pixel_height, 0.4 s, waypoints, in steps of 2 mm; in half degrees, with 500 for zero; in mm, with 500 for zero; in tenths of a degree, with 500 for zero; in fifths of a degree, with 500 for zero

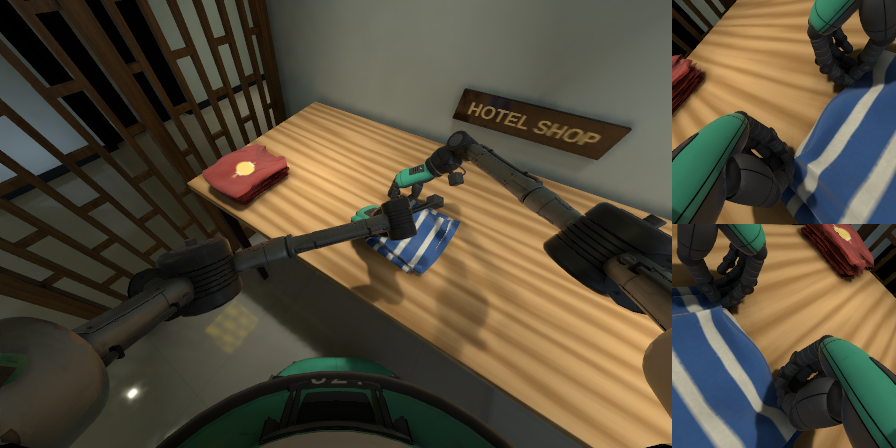R 203 512 459, 2 99 -10, -97 4 23, 0, tips 16 52 118, 22 59 124, 4 58 123, -13 60 122, -27 62 109. L 105 510 347, 11 99 -1, 40 -5 -92, 0, tips 18 -48 119, 21 -61 125, 4 -59 124, -12 -57 122, -28 -59 109. Base. Head 0 48. Camera 1326, 0 80 60, 100 0 0

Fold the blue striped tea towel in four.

R401204407t503513494i499487496m500495499r500496500l500496500 L373234408t501484492i499518493m501507498r500502500l500503500 B500500500
